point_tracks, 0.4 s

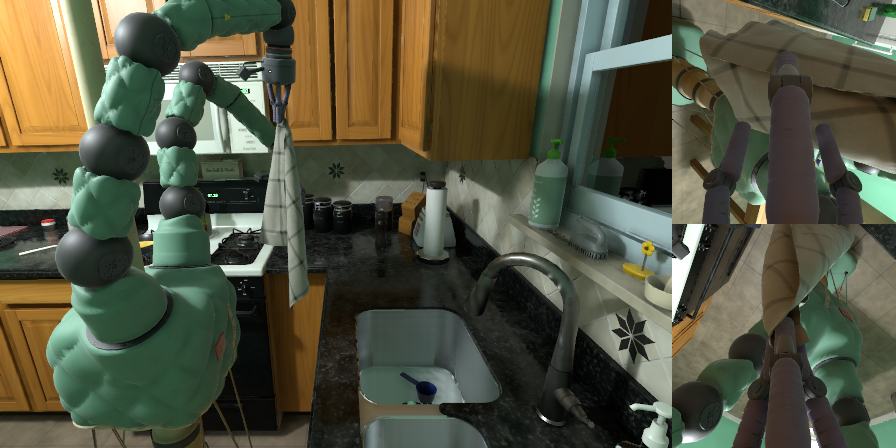R -151 -279 949, -8 88 47, 91 25 -32, 4. L -145 -69 1159, 21 84 -49, 62 -51 -60, 63. Camera 842, -2 -95 -30
0: (278.0, 68.5, 0.892)
1: (274.2, 116.8, 0.953)
2: (281.8, 118.2, 0.945)
10: (284.9, 172.9, 1.218)
11: (297.4, 194.5, 1.134)
12: (283.3, 208.5, 1.184)

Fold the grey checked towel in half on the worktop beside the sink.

0: (277.6, 68.6, 0.892)
1: (274.4, 117.1, 0.951)
2: (281.1, 118.2, 0.946)
10: (287.4, 172.7, 1.208)
11: (302.3, 195.1, 1.130)
12: (287.2, 208.8, 1.178)
